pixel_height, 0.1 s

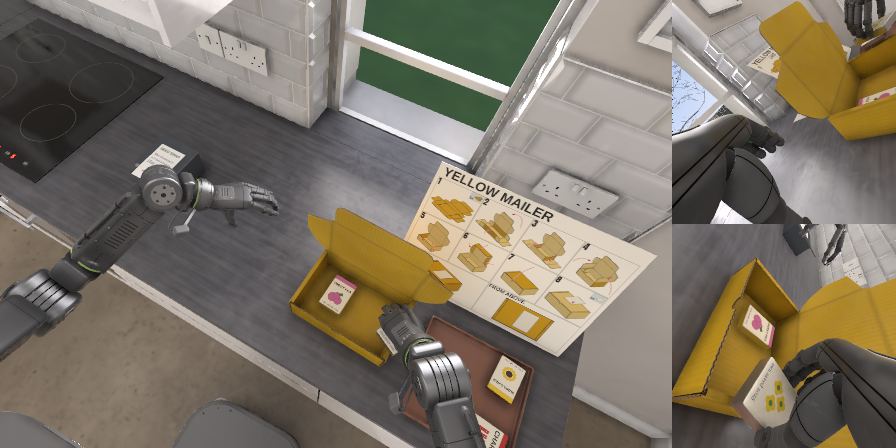R 162 730 173, 28 94 19, -56 0 83, 51, tips 12 8 105, 17 71 106, 4 72 105, -10 68 102, -23 67 92. L -143 709 414, 34 94 7, -92 34 -18, 81, tips 13 10 103, 18 -88 105, 4 -89 105, -10 -90 102, -24 -88 85. Base. Camera 844, 5 87 49, 100 -5 0

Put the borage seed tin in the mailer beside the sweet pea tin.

R386316114501476500485t500524496i500485499m500492499r500497500l500500500 L253217135t500500500i500499499m500500499r500500500l500500500 B500500500
